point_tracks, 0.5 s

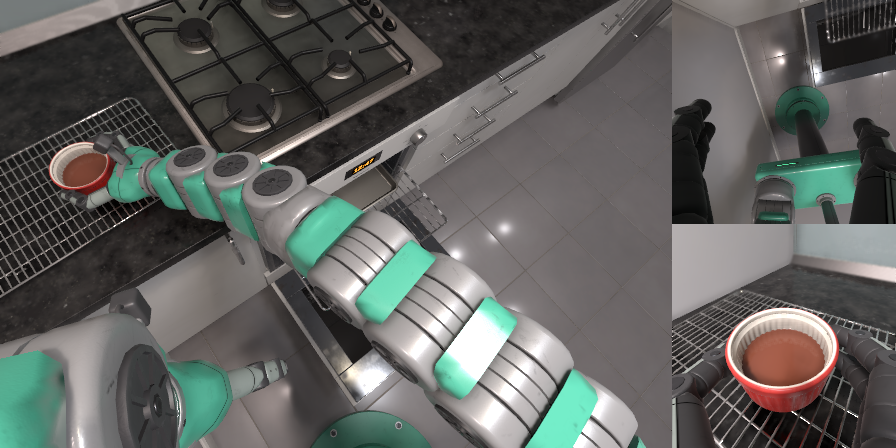R -416 -91 589, -94 -13 33, 26 -88 39, 80, tips 0 -51 145, 12 47 146, -12 46 147. L -128 165 334, -9 38 92, 93 -29 21, 126, tips 0 75 145, 12 -74 147, -12 -74 147. Camera 969, 9 -38 -92
0: (139.3, 174.3, 0.550)
1: (68.5, 193.6, 0.570)
2: (100.6, 144.1, 0.608)
3: (0.000, -0.051, 0.145)
4: (0.012, 0.047, 0.146)
5: (-0.012, 0.046, 0.147)
10: (150.5, 412.9, 0.223)
11: (274.9, 369.1, 0.349)
12: (117.3, 429.9, 0.318)
13: (0.000, 0.075, 0.145)
14: (0.012, -0.074, 0.147)
15: (-0.012, -0.074, 0.147)

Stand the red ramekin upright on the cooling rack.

0: (140.8, 180.8, 0.574)
1: (75.2, 195.4, 0.597)
2: (101.3, 154.5, 0.630)
3: (0.000, -0.020, 0.142)
4: (0.012, 0.022, 0.143)
5: (-0.012, 0.022, 0.144)
10: (150.6, 412.8, 0.223)
11: (274.9, 369.0, 0.349)
12: (117.3, 429.9, 0.318)
